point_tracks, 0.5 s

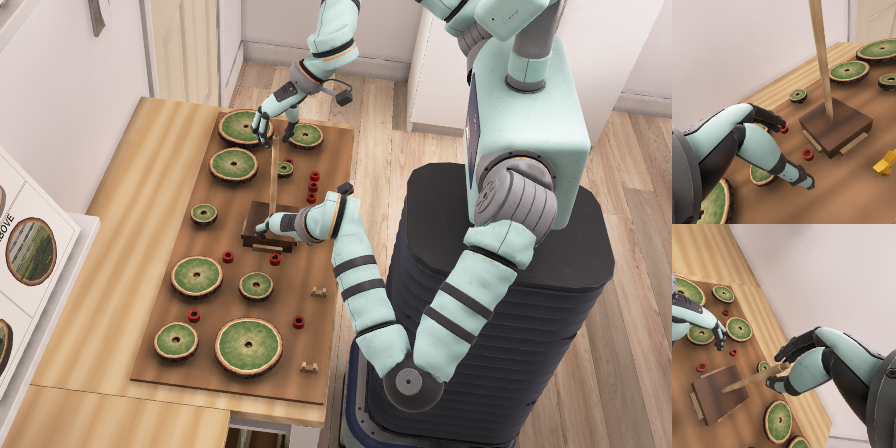R -110 -156 1279, -10 68 72, -94 18 -30, 21, tips 13 22 105, 20 57 106, 5 56 105. L -94 24 1316, -3 37 93, 98 20 -5, 76, tips 12 5 105, 18 -84 106, 4 -83 106. Base. Camera 1083, 10 -69 -72
0: (278.2, 84.0, 1.192)
1: (286.1, 136.5, 1.285)
2: (264.4, 139.7, 1.273)
3: (0.013, 0.022, 0.105)
4: (0.020, 0.057, 0.106)
5: (0.005, 0.056, 0.105)
10: (282.9, 211.1, 1.204)
11: (310.4, 240.9, 1.313)
12: (260.6, 230.8, 1.318)
13: (0.012, 0.005, 0.105)
14: (0.018, -0.084, 0.106)
15: (0.004, -0.083, 0.106)
base: (0.000, 0.000, 0.000)

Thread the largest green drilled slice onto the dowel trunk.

0: (278.1, 84.0, 1.193)
1: (281.6, 137.6, 1.282)
2: (269.2, 138.5, 1.277)
3: (0.013, 0.032, 0.105)
4: (0.020, 0.045, 0.106)
5: (0.005, 0.048, 0.105)
10: (282.9, 211.0, 1.204)
11: (310.4, 240.8, 1.313)
12: (260.6, 230.7, 1.318)
13: (0.013, 0.005, 0.105)
15: (0.004, -0.084, 0.106)
